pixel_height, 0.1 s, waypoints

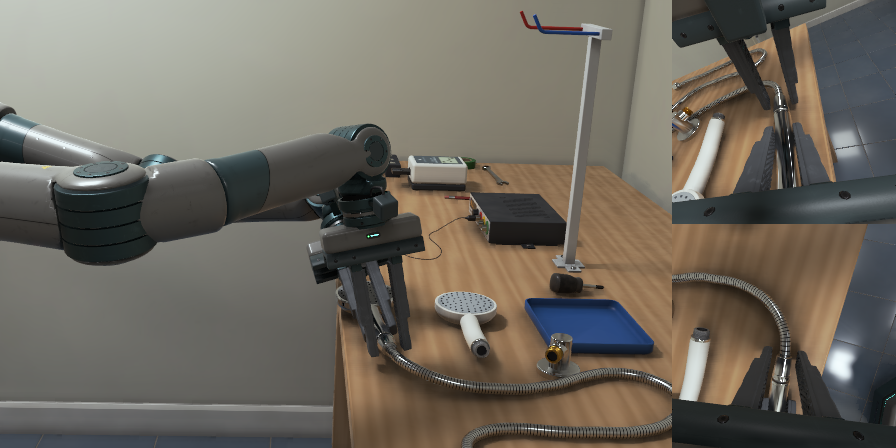R 88 497 1089, 20 97 -14, -97 18 -16, 33. L 78 505 1157, 27 50 -82, -95 27 -15, 25. Camera 529, 1 29 96, 100 -4 0

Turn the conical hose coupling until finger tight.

R387341034508491442500 L377326025500500500475
